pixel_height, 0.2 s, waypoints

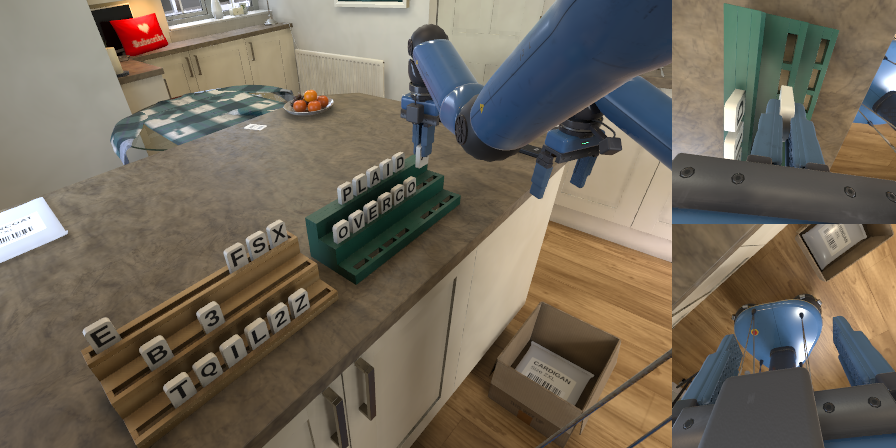R 432 433 701, -2 100 4, 95 1 31, 94. L 170 385 824, 0 100 0, 70 0 -72, 11. Base. Camera 549, -5 57 82, 100 8 0

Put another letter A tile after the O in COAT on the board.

R557184115 L421153152500500500489 B500500500
